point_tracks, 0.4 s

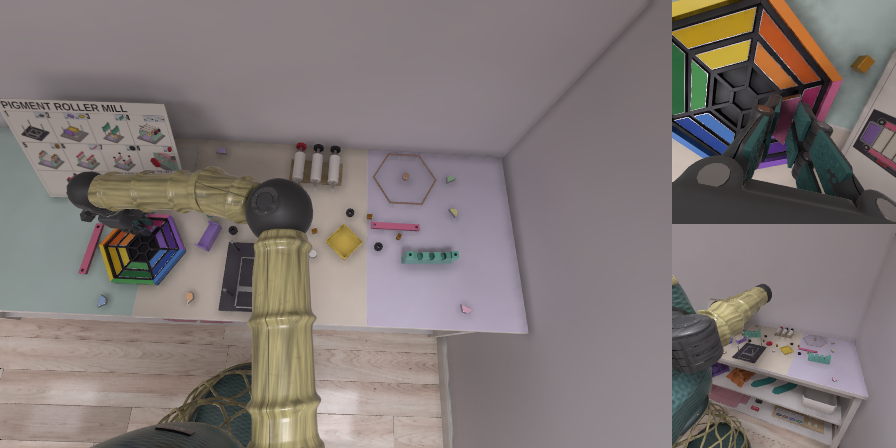R -558 7 979, -5 34 94, 4 -94 35, 18. Base. Camera 1000, 5 -35 -93
0: (117.0, 209.3, 0.866)
1: (138.2, 231.6, 0.972)
2: (141.4, 219.2, 0.985)
base: (0.000, 0.000, 0.000)

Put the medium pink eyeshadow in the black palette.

0: (119.2, 210.7, 0.876)
1: (140.1, 231.3, 0.983)
2: (142.4, 222.1, 0.993)
